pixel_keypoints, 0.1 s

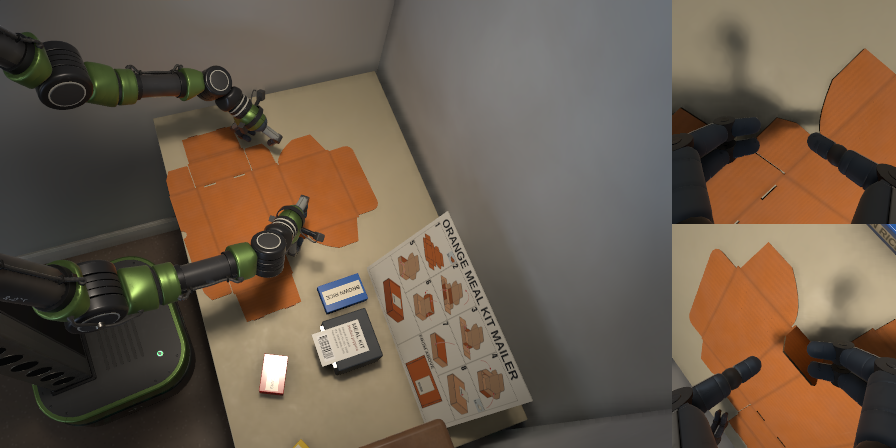R -88 8 1348, 14 6 99, -30 95 -1, 44, tips 0 -31 130, 12 30 131, -12 31 131. L -205 -227 1494, 13 38 92, 90 35 -27, 45, tips 0 32 129, 12 -31 131, -12 -31 131. Base. Camera 2106, 10 -39 -91

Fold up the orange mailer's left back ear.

R452474493466467496456508490t500500500i500500500m500500500 L413336503436379502413366503t500500500i500500500m500500500 B500500500
